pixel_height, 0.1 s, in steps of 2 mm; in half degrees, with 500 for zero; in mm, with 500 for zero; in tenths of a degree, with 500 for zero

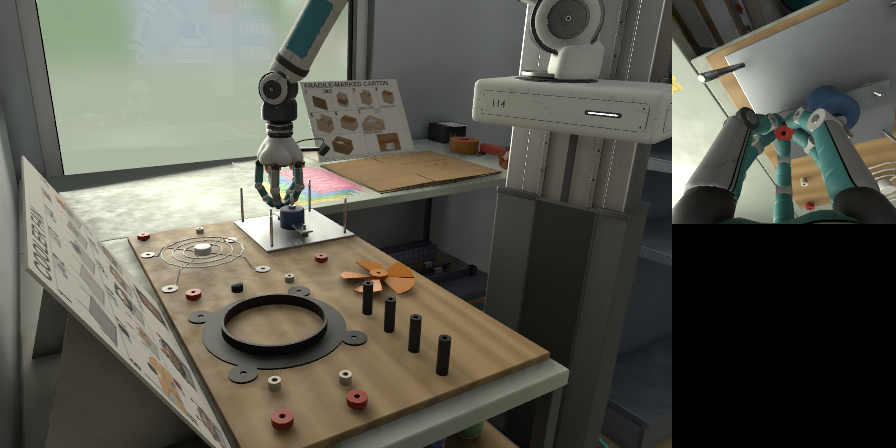R -122 357 1171, 0 100 0, -70 0 -71, 19, tips 0 -17 146, 16 -5 146, 11 15 146, -11 14 147, -17 -6 146. Base. Camera 1243, 0 33 94, 100 -1 0

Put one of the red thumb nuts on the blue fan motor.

R280201442500500500485t500508496i489503494m492492495r508489493l510506494
